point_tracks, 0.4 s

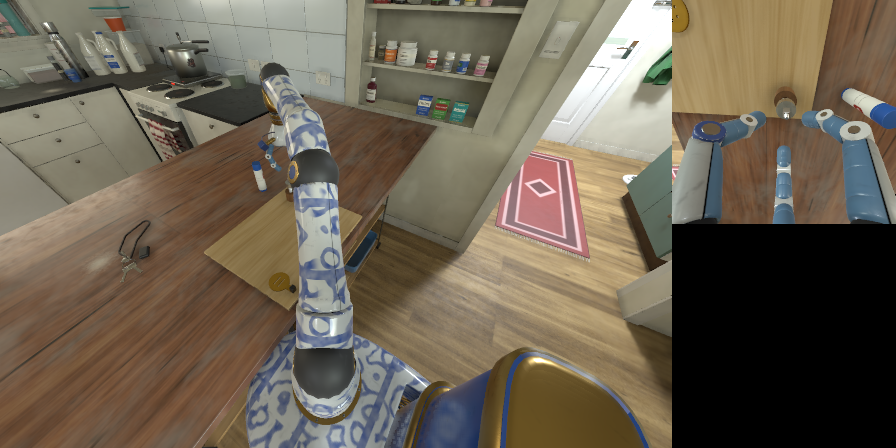R -157 -189 759, -1 69 72, -53 -62 58, 48, tips 0 -32 147, 28 16 146, -28 16 147. Base. Head -58 46. Camera 557, 0 -70 -72
0: (282.0, 130.4, 0.672)
1: (291.8, 171.0, 0.739)
2: (283.5, 161.3, 0.779)
3: (0.000, -0.032, 0.147)
4: (0.028, 0.016, 0.146)
5: (-0.028, 0.016, 0.147)
base: (0.000, 0.000, 0.000)
head: (-1.006, 0.801)

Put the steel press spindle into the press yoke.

0: (282.1, 133.7, 0.679)
1: (291.8, 173.6, 0.746)
2: (283.6, 163.9, 0.786)
4: (0.027, 0.016, 0.147)
